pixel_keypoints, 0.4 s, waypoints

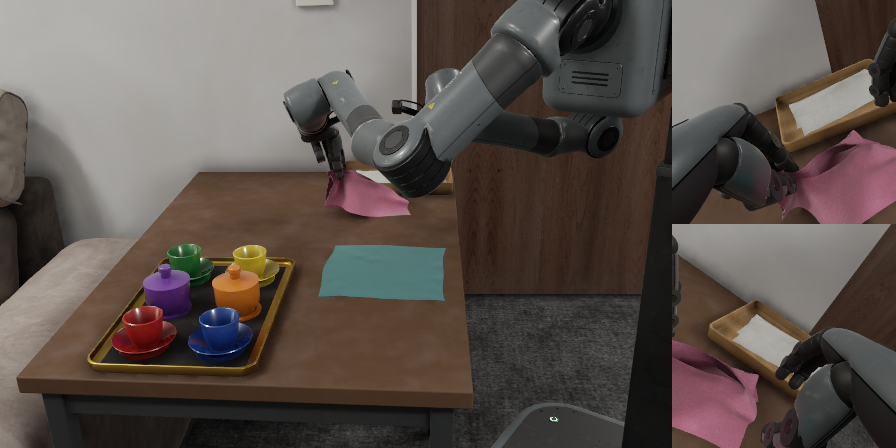R 159 -121 1555, -14 89 44, -3 -45 89, 48, tips 16 14 123, 26 79 125, 6 79 125, -13 41 67. L 8 -111 1553, 28 85 45, 5 46 -89, 0, tips 15 -39 123, 24 -52 125, 6 -56 122, -14 -43 56. Base. Camera 584, -4 -92 -38

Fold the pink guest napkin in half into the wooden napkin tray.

R575340513568430512564415508t500500500i500500499m500501500r500500500 L480346505498426504498421504t505478491i499517493m500505498r500500500 B500500500
